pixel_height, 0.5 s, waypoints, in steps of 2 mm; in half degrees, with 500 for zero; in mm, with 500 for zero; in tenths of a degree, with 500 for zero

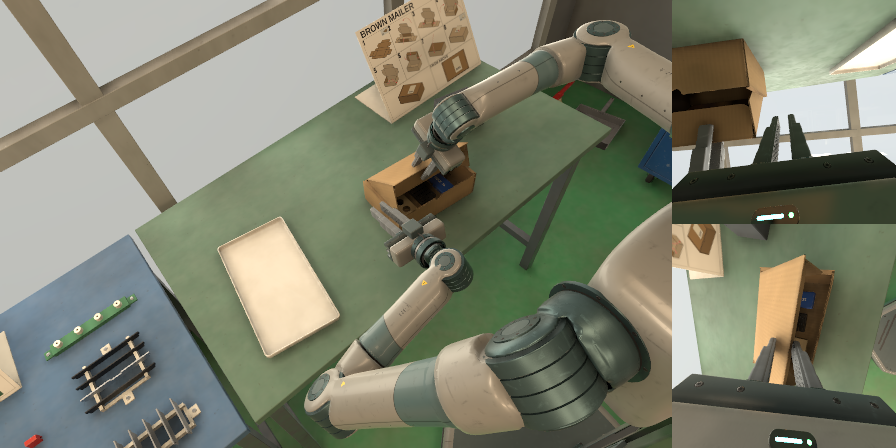R 107 862 765, -19 93 33, 48 38 -79, 30. L -5 869 648, -51 26 82, -84 2 -54, 16. Base. Camera 1869, -10 81 58, 99 13 0

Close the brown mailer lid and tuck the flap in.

R428186482508500505540 L378210501500499500500 B500500500
